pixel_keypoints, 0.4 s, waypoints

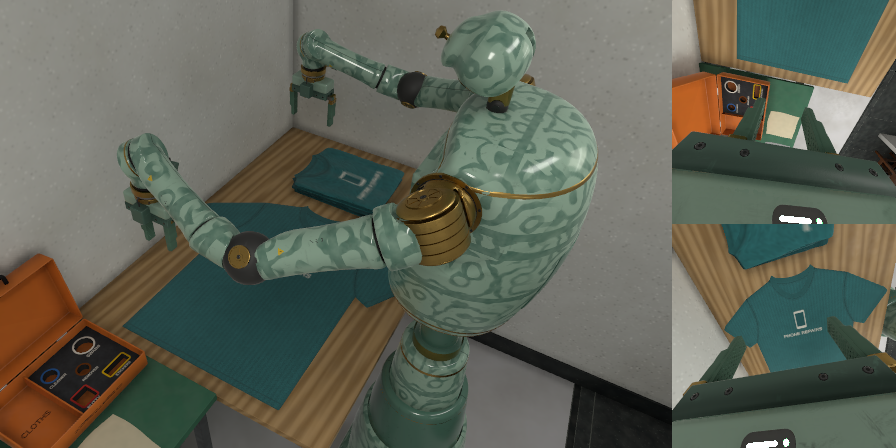R -70 -315 1563, -6 75 66, 87 36 -33, 110. L -371 32 1139, -6 75 66, 87 36 -33, 50. Base. Camera 1203, 6 -75 -66

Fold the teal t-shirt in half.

R475327542 L324510559344577556320559554 B500500500
